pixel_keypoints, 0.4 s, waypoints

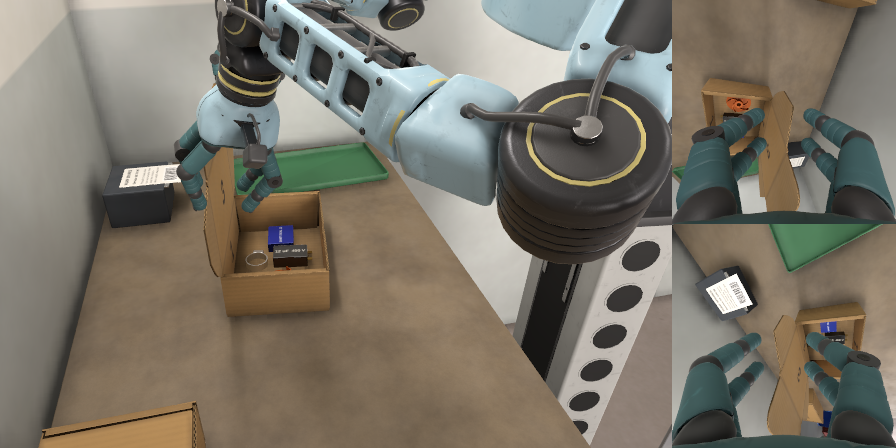R -159 -227 895, -28 89 35, 95 30 0, 46, tips 19 -31 131, 19 31 131, -19 31 131, -19 -31 131. L -132 -40 613, -31 71 64, -91 -2 -41, 40, tips 19 28 131, 19 -28 131, -19 -28 131, -19 28 131. Base. Camera 554, -1 -83 -55

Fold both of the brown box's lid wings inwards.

R400208477375314482404322489t500506501i500493501m500493501r500507500 L376329555349454557383461532t500490498i500515497m500514497r500487497 B500500500
